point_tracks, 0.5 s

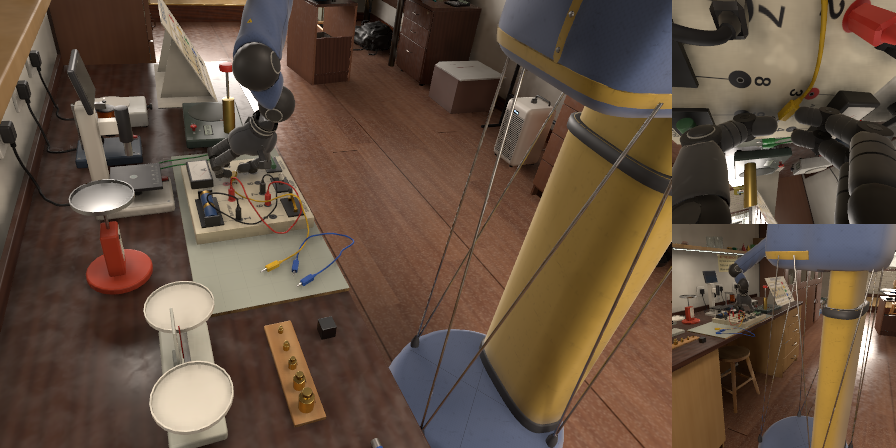R -254 -133 1194, -50 44 74, -81 7 -58, 18, tips 0 -19 158, 15 22 160, -15 20 160. Base. Camera 1431, 9 -80 -59
0: (250.3, 141.9, 1.104)
1: (239.6, 169.5, 1.205)
2: (225.4, 169.5, 1.183)
3: (0.000, -0.019, 0.158)
4: (0.015, 0.022, 0.160)
5: (-0.015, 0.020, 0.160)
base: (0.000, 0.000, 0.000)

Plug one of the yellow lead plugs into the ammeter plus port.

0: (250.6, 142.9, 1.103)
1: (238.7, 170.2, 1.201)
2: (227.1, 170.3, 1.183)
3: (0.000, -0.016, 0.156)
4: (0.015, 0.017, 0.158)
5: (-0.015, 0.017, 0.158)
